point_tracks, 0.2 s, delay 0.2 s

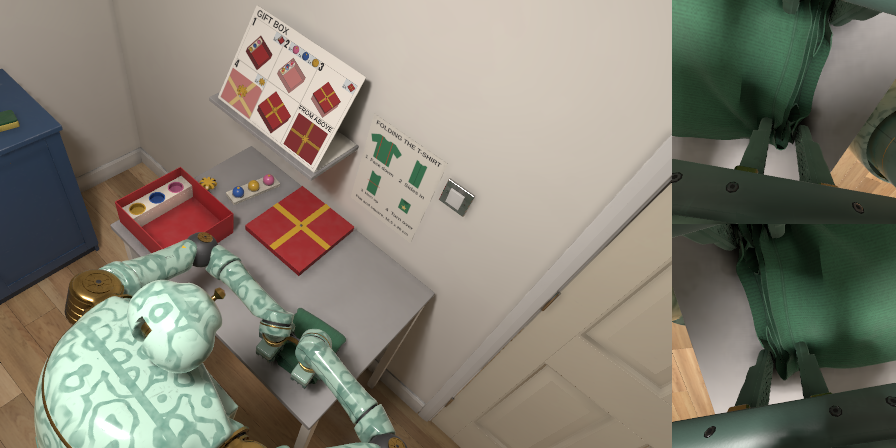R -77 415 1341, -11 56 82, 55 -65 52, 27. L -170 358 1367, -11 57 82, -55 65 -52, 27. Base. Camera 2097, 16 -62 -77
0: (310.2, 359.8, 1.243)
1: (302.1, 381.3, 1.329)
2: (311.9, 367.5, 1.354)
10: (275.0, 334.7, 1.269)
11: (269.1, 357.6, 1.355)
12: (279.5, 344.4, 1.380)
base: (0.000, 0.000, 0.000)

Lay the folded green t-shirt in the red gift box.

0: (311.7, 358.4, 1.249)
1: (305.0, 378.0, 1.338)
2: (311.8, 368.3, 1.355)
10: (276.9, 333.1, 1.276)
11: (272.0, 354.2, 1.365)
12: (279.2, 345.1, 1.382)
